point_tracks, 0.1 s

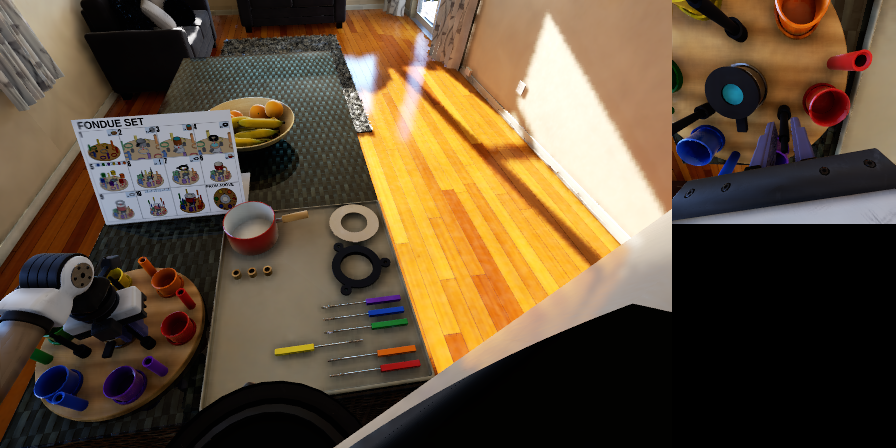R -410 221 621, 0 65 76, 92 -30 25, 20. Base. Camera 1434, 0 -65 -76
0: (99.1, 305.4, 0.530)
1: (123.0, 335.4, 0.616)
2: (144.5, 327.8, 0.626)
base: (0.000, 0.000, 0.000)

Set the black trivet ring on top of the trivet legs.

0: (99.1, 305.5, 0.530)
1: (123.0, 335.5, 0.616)
2: (144.5, 327.9, 0.626)
